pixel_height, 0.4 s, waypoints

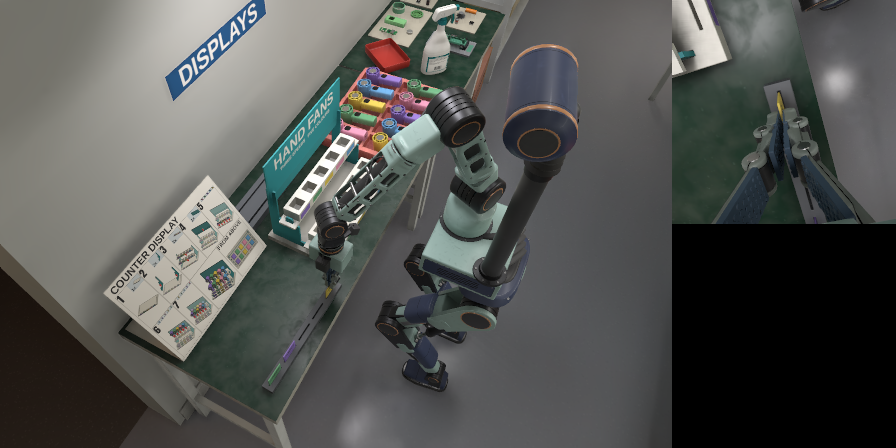R -16 1194 671, -1 100 0, 87 1 -50, 2. Base. Camera 1266, 0 81 59, 100 0 0

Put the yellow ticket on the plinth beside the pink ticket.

R335259100500500500498 B500500500
